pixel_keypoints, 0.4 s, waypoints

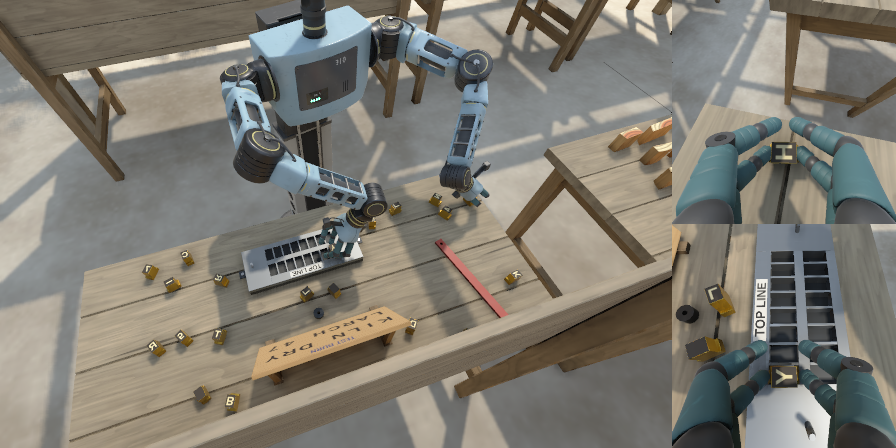R -19 71 994, -51 60 61, -31 -79 52, 31, tips 19 -25 131, 19 23 131, -19 24 131, -19 -24 131. L 466 -106 1117, 59 12 80, 50 72 -48, 7, tips 19 13 128, 19 -10 127, -19 -20 130, -19 20 131. Base. Camera 1791, -1 -55 -84

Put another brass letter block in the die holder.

R514490478495541477489515482t500499500i500503500m500502500r500498500 L632422454644437460640432456t500499500i500502499m500512496r500487496 B500500500
